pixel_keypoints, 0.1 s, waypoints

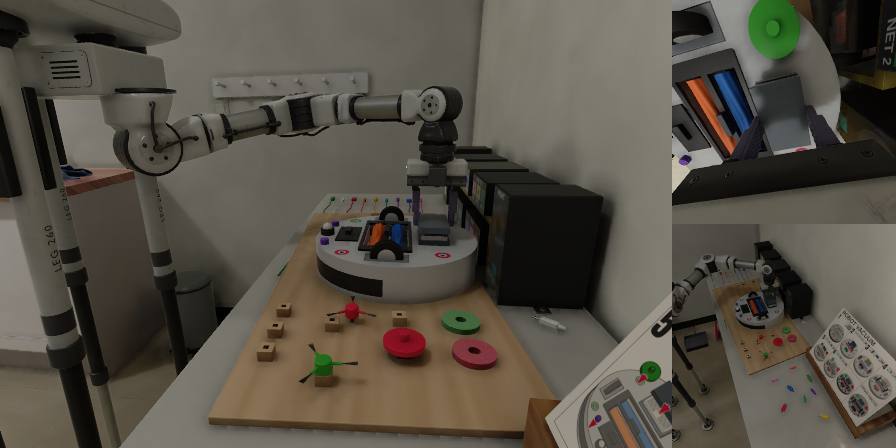R 199 -9 770, 2 95 30, 98 3 -18, 57. Base. Camera 339, -2 -96 -29

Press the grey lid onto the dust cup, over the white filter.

R599409503578496501612498504 B500500500
